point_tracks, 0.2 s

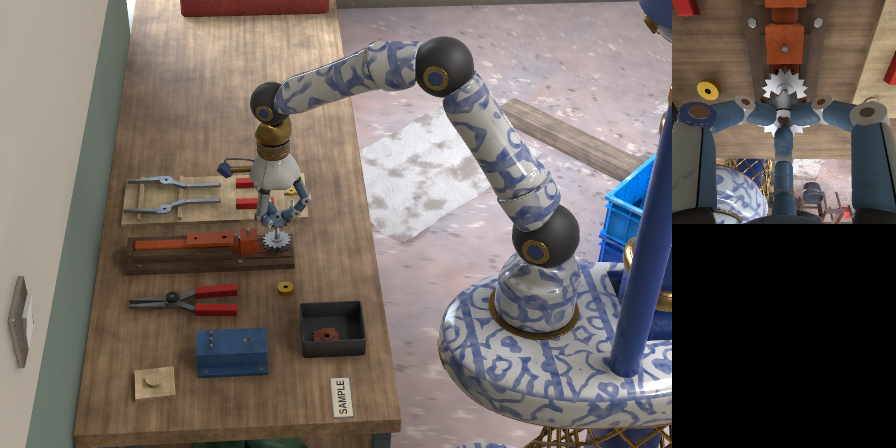R -111 -11 2072, 0 79 61, 44 -55 71, 16, tips 0 -16 132, 14 7 132, -14 8 132. Base. Camera 1375, 1 -78 -62
0: (273.3, 164.5, 1.999)
1: (271.2, 222.5, 2.060)
2: (280.3, 212.0, 2.085)
3: (0.000, -0.016, 0.132)
4: (0.014, 0.007, 0.132)
5: (-0.014, 0.008, 0.132)
base: (0.000, 0.000, 0.000)

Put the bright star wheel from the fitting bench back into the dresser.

0: (272.1, 165.7, 2.003)
1: (272.6, 221.8, 2.068)
2: (278.0, 215.6, 2.083)
3: (0.000, -0.010, 0.128)
4: (0.006, 0.003, 0.126)
5: (-0.006, 0.003, 0.127)
